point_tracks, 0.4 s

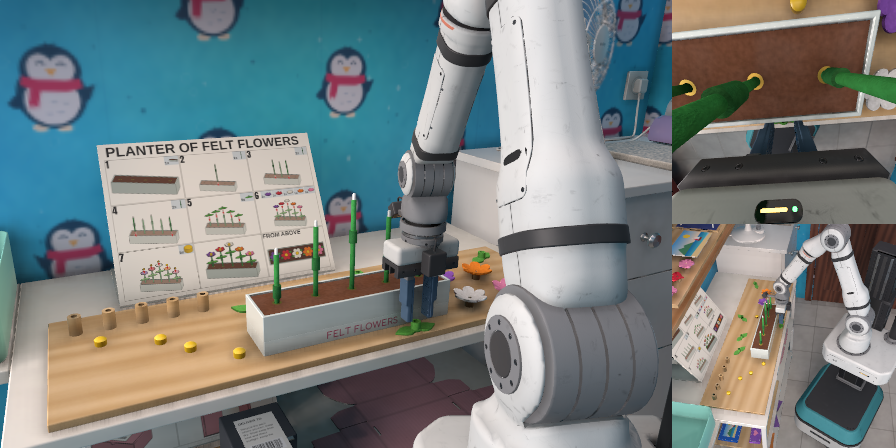R 130 138 893, -2 95 31, 90 -12 42, 28. Base. Camera 454, 1 -95 -31
0: (420.9, 238.8, 0.855)
1: (403.5, 312.4, 0.883)
2: (428.6, 306.8, 0.903)
base: (0.000, 0.000, 0.000)

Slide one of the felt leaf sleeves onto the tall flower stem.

0: (420.1, 249.9, 0.861)
1: (402.7, 322.7, 0.888)
2: (427.6, 316.8, 0.909)
